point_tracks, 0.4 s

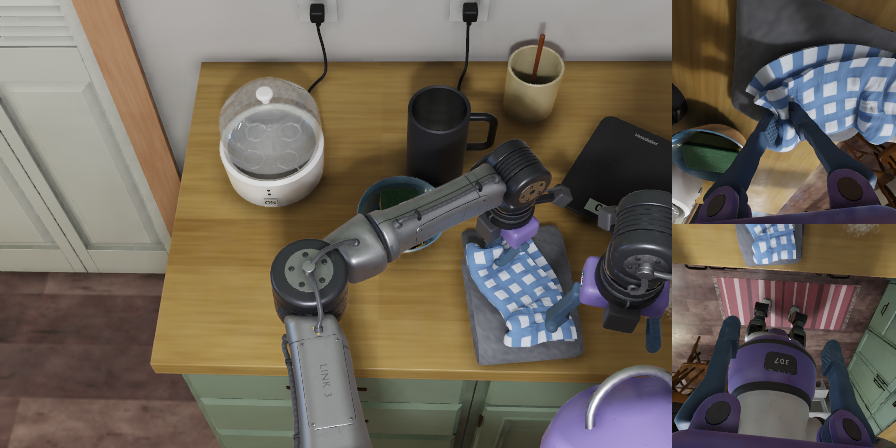R 314 122 998, 5 53 85, 97 18 -17, 100. L 252 42 1309, 5 53 85, 54 70 -47, 7. Camera 1228, -5 -53 -85
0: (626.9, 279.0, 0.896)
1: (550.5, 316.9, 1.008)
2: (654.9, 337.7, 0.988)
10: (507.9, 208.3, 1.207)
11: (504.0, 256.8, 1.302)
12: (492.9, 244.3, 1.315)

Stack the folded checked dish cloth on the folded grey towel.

0: (626.8, 278.9, 0.896)
1: (550.5, 316.9, 1.008)
2: (654.9, 337.6, 0.988)
10: (507.2, 204.6, 1.203)
11: (502.7, 252.8, 1.299)
12: (492.8, 241.6, 1.311)
